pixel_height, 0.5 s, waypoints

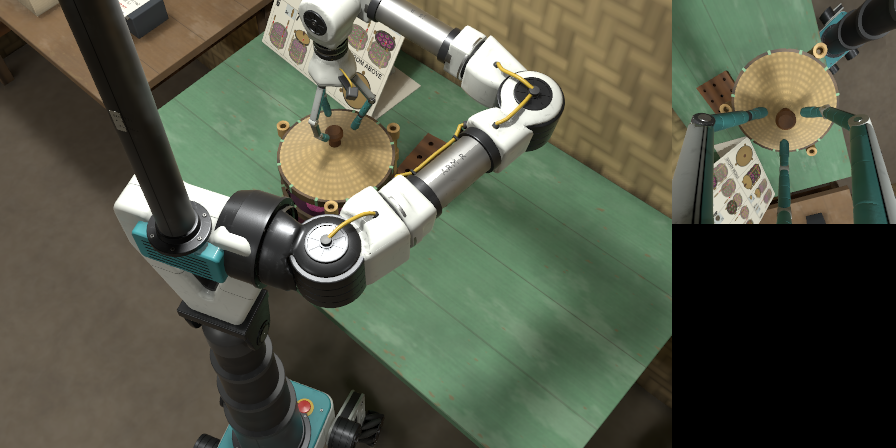R -56 1148 966, -1 100 1, -100 -1 8, 56, tips 0 -34 199, 29 17 199, -30 18 199. Base. Camera 1494, -4 84 54, 100 5 0

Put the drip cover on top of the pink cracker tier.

R372142365499499500502t500499500i501501500m499500500 B500499500
